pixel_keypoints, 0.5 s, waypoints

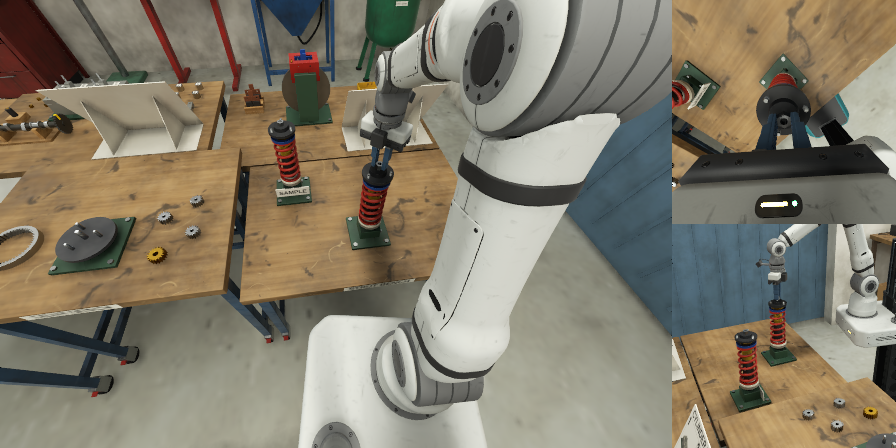R 116 -162 670, 0 58 81, 84 45 -32, 18. Camera 784, 0 -58 -82

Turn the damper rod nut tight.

R550346500541404499544412500
